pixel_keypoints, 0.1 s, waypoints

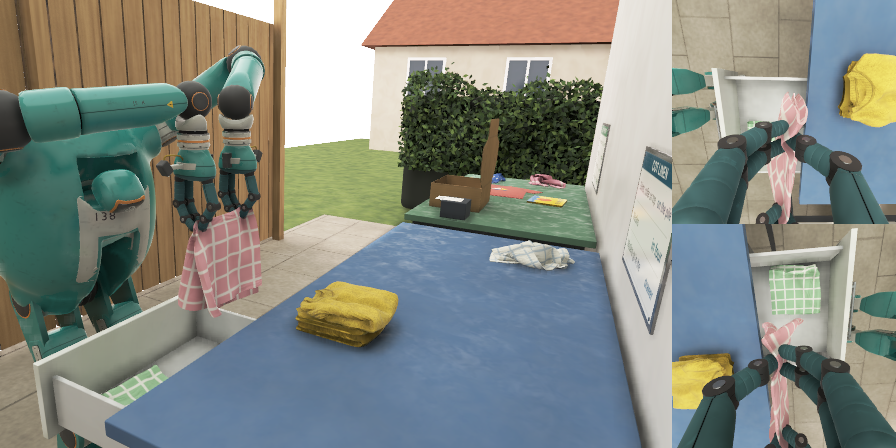R -276 -3 909, -4 96 26, -89 -15 44, 0, tips 0 -13 145, 12 2 146, -12 2 147. L -215 -29 1016, -2 96 26, 88 14 -45, 0, tips 0 9 145, 12 -3 146, -12 -3 146. Base. Camera 1290, 4 -97 -26

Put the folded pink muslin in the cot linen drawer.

R362420510369509508360506511t500524487i500484491m500482490 L403411510409491509402489509t500478487i500517490m500517491 B500500500
